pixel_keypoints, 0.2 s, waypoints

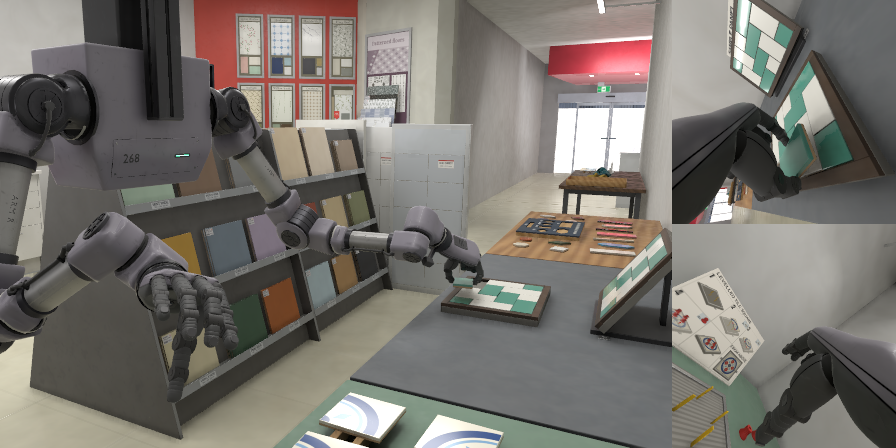R -143 144 557, 18 74 -65, 54 -62 -56, 96, tips 15 -12 123, 26 105 124, 5 106 125, -16 106 122, -40 102 103. L 335 143 1423, 15 71 69, -99 5 16, 28, tips 14 -15 124, 23 -72 126, 5 -44 64, -12 -41 57, -28 -39 52. Base. Camera 467, 1 -98 -18

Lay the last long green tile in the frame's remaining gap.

R359569500339747500384666500 L631524546627572539640571539t502486498i499514497m500499499r500498499l500500500
